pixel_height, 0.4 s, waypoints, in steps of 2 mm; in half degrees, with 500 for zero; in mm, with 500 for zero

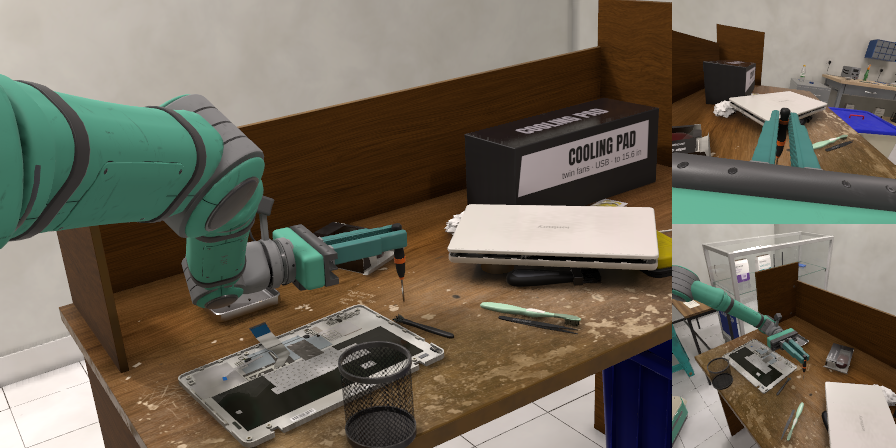R 42 463 1134, 91 4 41, 41 1 -91, 15. Camera 1323, -3 36 93, 100 9 0

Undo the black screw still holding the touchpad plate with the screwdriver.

R375245426497501506498
